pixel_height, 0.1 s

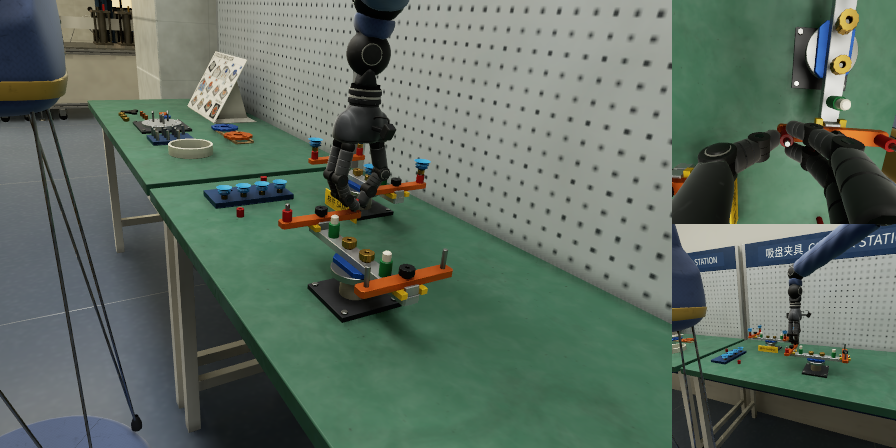R 59 314 905, 0 100 -3, -86 -2 -50, 5, tips 0 -15 176, 15 12 178, -15 12 178. Base. Camera 446, 2 38 92, 100 -6 0

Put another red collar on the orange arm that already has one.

R355199128500500500495t500505498i500494498m500498499 B500500500
